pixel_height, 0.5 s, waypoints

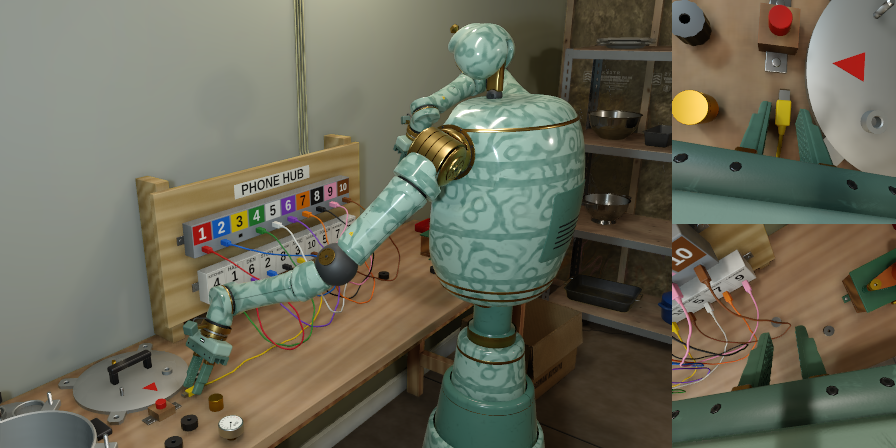R 204 457 1875, -23 92 32, 82 0 58, 26. L -342 798 1238, -38 86 -34, -67 0 74, 29. Base. Camera 818, -1 32 95, 100 2 0

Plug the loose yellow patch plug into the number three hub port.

R404170361 L192384020500500500471 B500500500
